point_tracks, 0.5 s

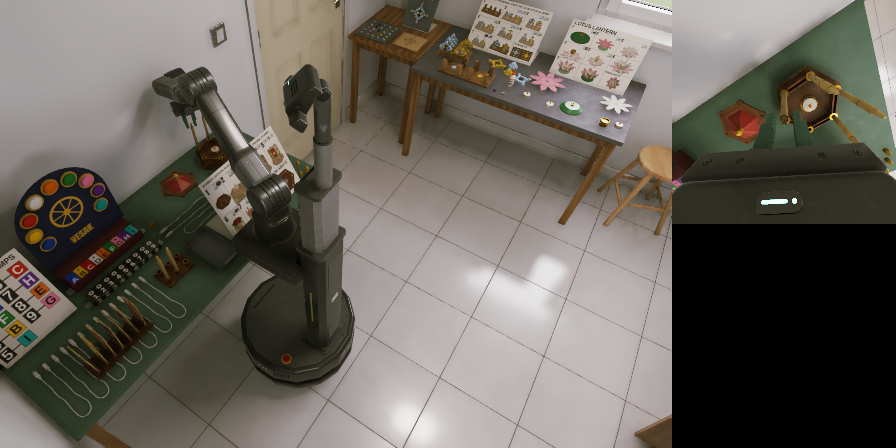R -638 -440 1966, -1 63 78, 86 -40 33, 24. Base. Camera 1469, 1 -62 -78
0: (183.0, 100.1, 1.872)
1: (185.2, 124.6, 1.959)
2: (194.8, 121.4, 1.973)
base: (0.000, 0.000, 0.000)

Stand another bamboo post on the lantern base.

0: (176.6, 102.7, 1.785)
1: (178.9, 128.3, 1.871)
2: (189.7, 124.7, 1.887)
